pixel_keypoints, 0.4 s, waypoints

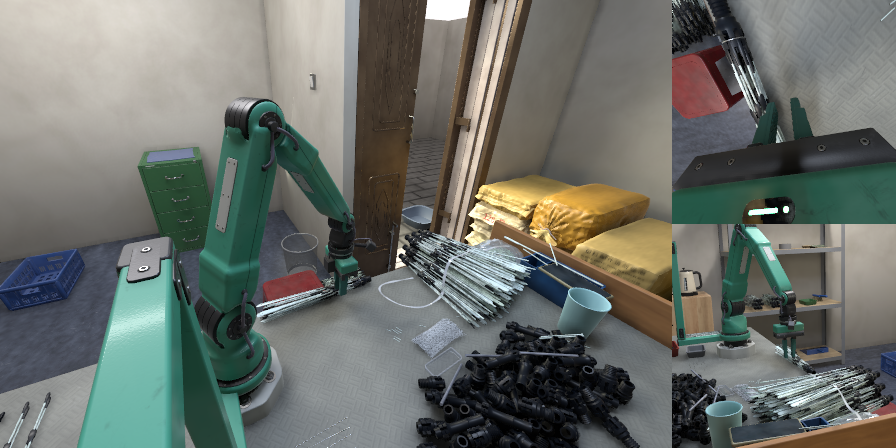R 14 185 832, 0 88 47, 42 43 -80, 20. Camera 615, 0 -88 -47

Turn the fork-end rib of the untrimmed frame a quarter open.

R503544509500589508506601508
